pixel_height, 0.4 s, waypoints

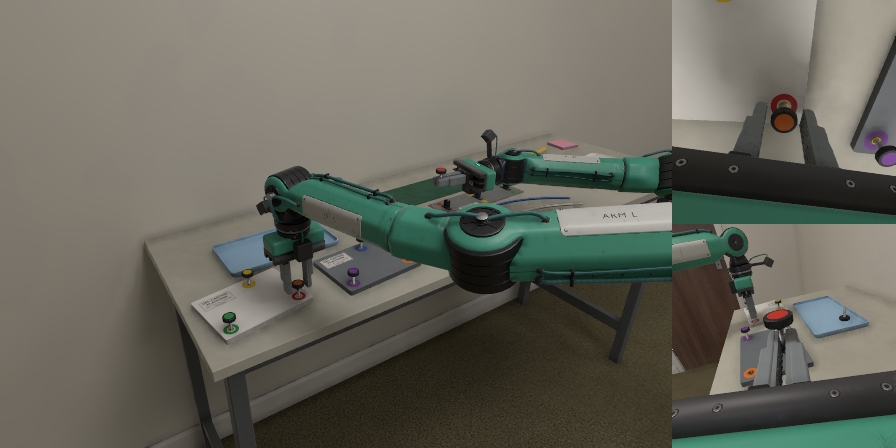R 237 444 1069, -93 1 -37, -37 0 93, 5. L -92 548 804, 0 100 0, 84 0 54, 34. Camera 590, -1 46 89, 100 3 0

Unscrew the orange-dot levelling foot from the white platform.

R439181147499499501499 L297283042501593500500
